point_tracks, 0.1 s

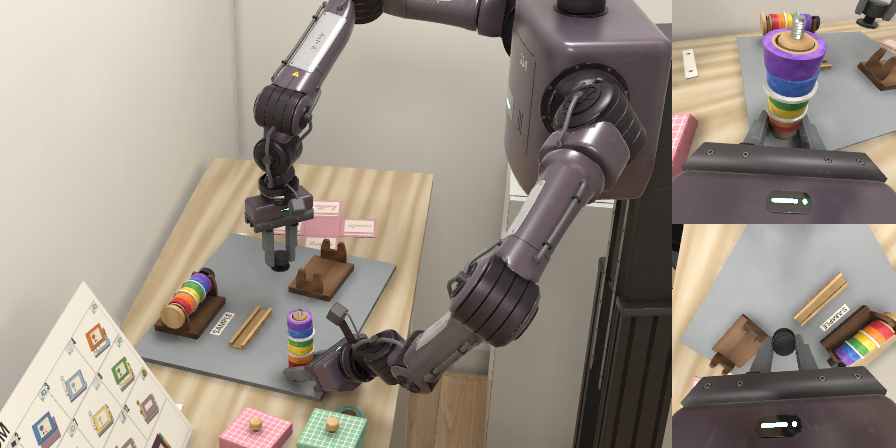R -99 57 1979, -1 86 50, -88 23 -41, 30. L -57 237 1861, -68 16 72, 63 -39 68, 42. Base. Camera 1171, 1 -86 -50
0: (278.0, 195.5, 1.918)
1: (291.7, 251.6, 1.989)
2: (266.3, 258.5, 1.968)
10: (350.1, 360.3, 1.775)
11: (312.5, 356.5, 1.882)
12: (288.3, 374.4, 1.840)
base: (0.000, 0.000, 0.000)

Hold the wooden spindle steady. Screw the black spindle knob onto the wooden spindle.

0: (279.1, 198.5, 1.866)
1: (290.1, 255.6, 1.938)
2: (270.3, 263.4, 1.915)
10: (350.3, 360.3, 1.775)
11: (310.7, 357.9, 1.879)
12: (290.3, 373.0, 1.843)
